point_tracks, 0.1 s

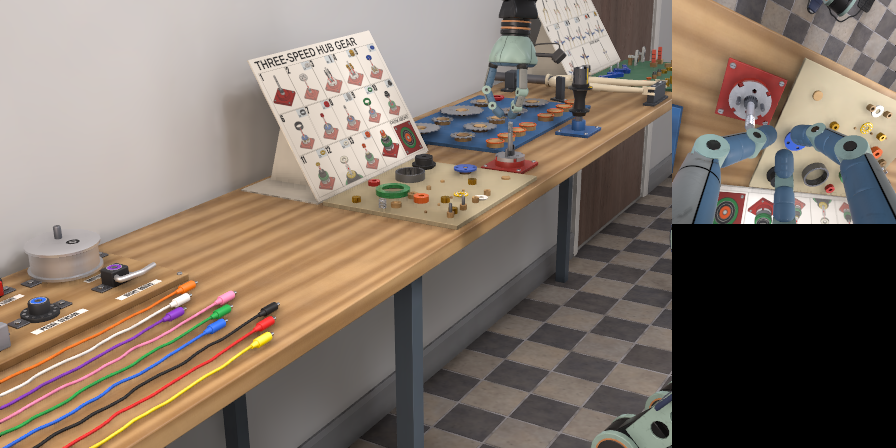R 349 -228 1890, -6 98 16, -67 9 -74, 16, tips 0 -16 147, 14 8 147, -14 8 146. Base. Camera 551, -4 -94 -33
0: (512.7, 49.8, 1.871)
1: (512.2, 110.1, 1.904)
2: (502.7, 110.0, 1.877)
3: (0.000, -0.016, 0.147)
4: (0.014, 0.008, 0.147)
5: (-0.014, 0.008, 0.146)
base: (0.000, 0.000, 0.000)

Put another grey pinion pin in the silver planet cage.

0: (503.8, 53.9, 1.818)
1: (505.4, 115.6, 1.853)
2: (493.4, 116.0, 1.830)
4: (0.013, 0.008, 0.147)
